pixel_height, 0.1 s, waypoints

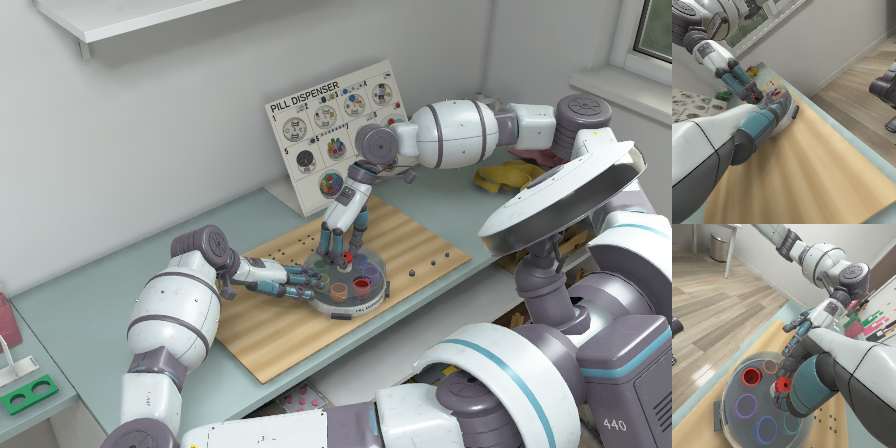R 20 1039 1295, 2 100 1, -71 2 -70, 22, tips 21 37 153, 34 78 154, 9 81 155. L -140 1096 1169, 3 100 4, -82 5 -57, 35, tips 72 -128 92, 37 -177 119, 6 -189 126. Base. Camera 1147, 0 59 80, 100 0 0

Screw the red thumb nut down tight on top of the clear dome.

R344254108500554502485t501510497i499495499m500495498 L268316043495499504485i501501500m501515515 B501500499
